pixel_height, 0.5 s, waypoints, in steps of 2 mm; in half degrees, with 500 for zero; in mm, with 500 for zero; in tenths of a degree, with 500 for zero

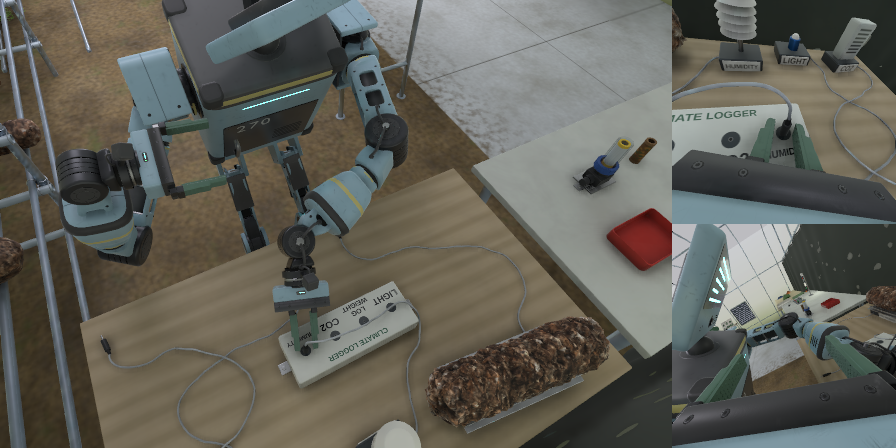R -207 555 528, 91 9 39, 36 25 -90, 110. L -32 842 276, 12 54 -83, -99 0 -14, 26. Base. Camera 1768, 3 83 56, 100 -3 0

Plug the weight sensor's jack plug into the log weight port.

R209151607500500500500 L305336466501500500505 B500500500
